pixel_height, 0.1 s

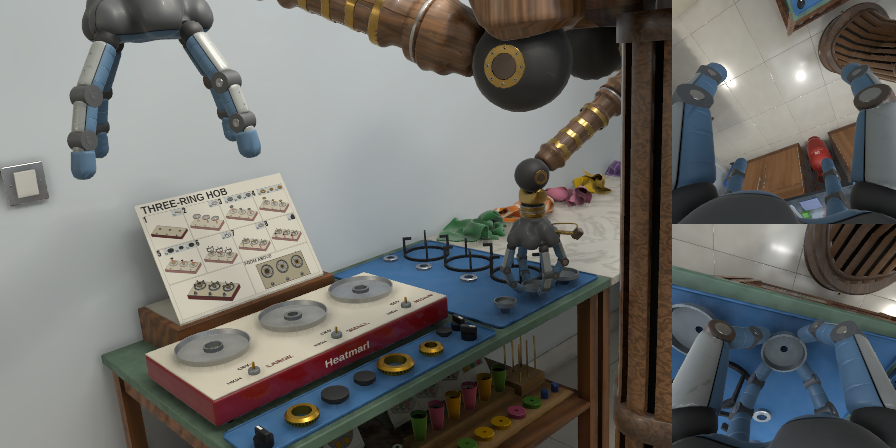R 445 622 1605, 0 100 0, -99 0 -15, 59, tips 0 -40 178, 40 0 177, 0 39 178, -39 0 178. L -190 80 719, 0 100 0, 51 0 86, 195, tips 0 110 179, 110 0 179, 0 -110 179, -110 0 179. Base. Camera 661, -2 25 97, 100 10 0

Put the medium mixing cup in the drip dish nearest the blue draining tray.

R525276061500500500485t500510496i484500494m500485494r516500494 L166142581 B500500500
